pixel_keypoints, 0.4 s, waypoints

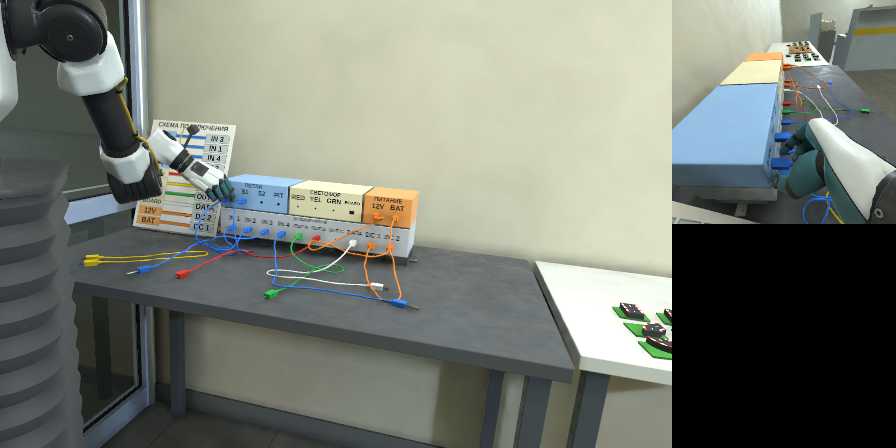R -319 -78 1358, 27 65 71, 86 17 -48, 16, tips 15 25 124, 15 69 126, 7 43 73, -10 41 66, -21 40 59. Base. Camera 395, 6 -97 -23

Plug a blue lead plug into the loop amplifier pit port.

R370395457375441463390443470t500500500i500500499m500500500r500500500l500500501 B500500500
